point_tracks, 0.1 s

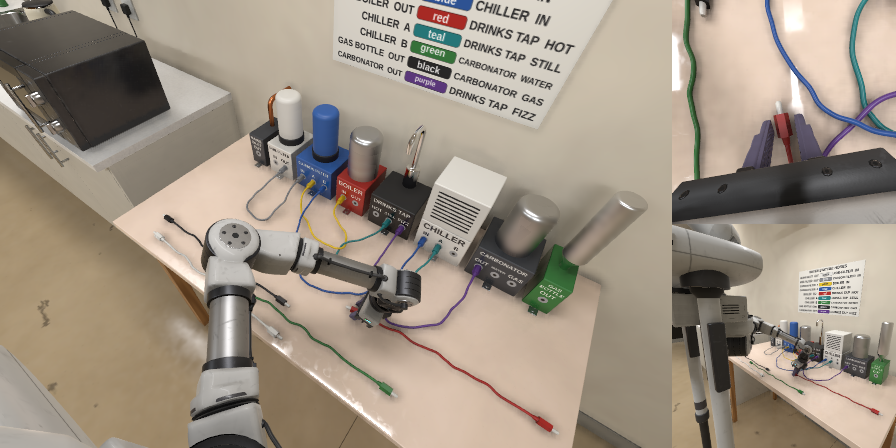R 58 230 873, -40 42 81, 46 -67 58, 28. Base. Camera 829, 3 -65 -76
0: (379.3, 298.7, 0.775)
1: (352.7, 316.8, 0.859)
2: (360.3, 302.0, 0.887)
base: (0.000, 0.000, 0.000)

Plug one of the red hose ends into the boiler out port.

0: (379.3, 298.6, 0.775)
1: (354.9, 312.4, 0.867)
2: (358.1, 306.2, 0.879)
